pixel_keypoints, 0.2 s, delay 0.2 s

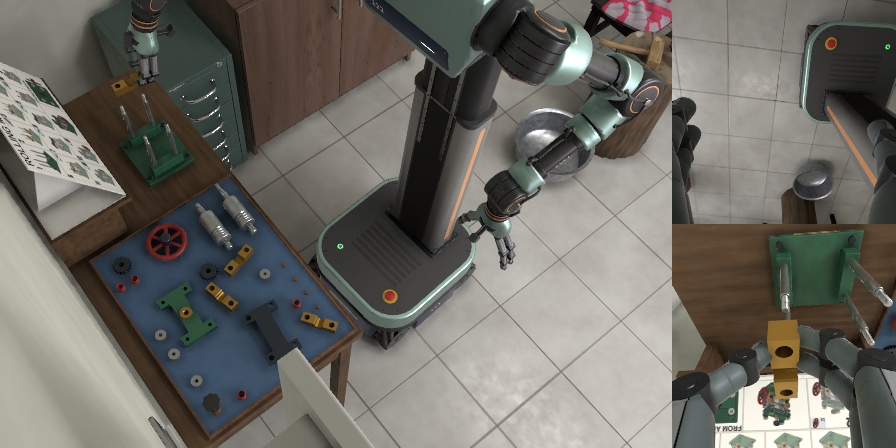R -469 -355 1754, -28 60 75, 60 72 -35, 15, tips 0 -16 145, 12 15 146, -12 16 147. L 353 40 1759, -2 46 89, -67 -67 33, 126, tips 0 75 145, 12 -74 147, -12 -74 147. Base. Camera 2446, 2 -46 -89

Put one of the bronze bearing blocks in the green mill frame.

R307231511301286508305294511t500519491i500485494m500482492 L656490500 B500500500
